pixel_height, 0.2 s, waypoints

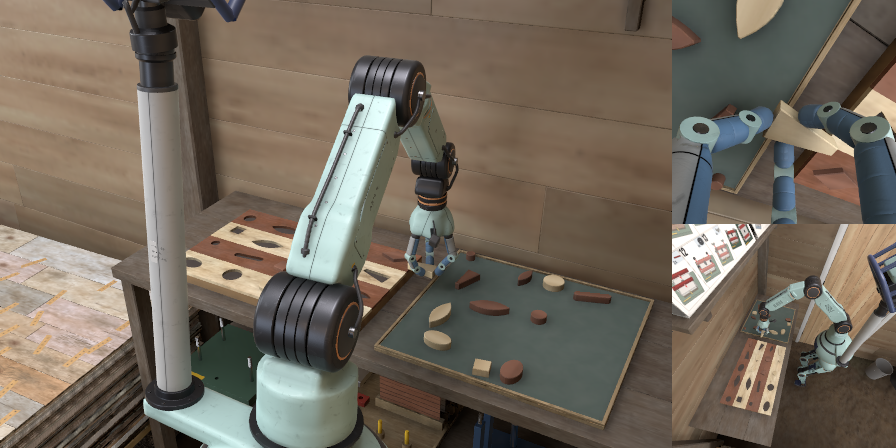R 177 831 1331, 1 100 0, -84 1 55, 25, tips 0 -19 146, 19 11 146, -18 10 147. Base. Camera 904, -1 48 88, 100 3 0

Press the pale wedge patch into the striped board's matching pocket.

R388260074500516501486t500502499i496498499m504498498 B499500500
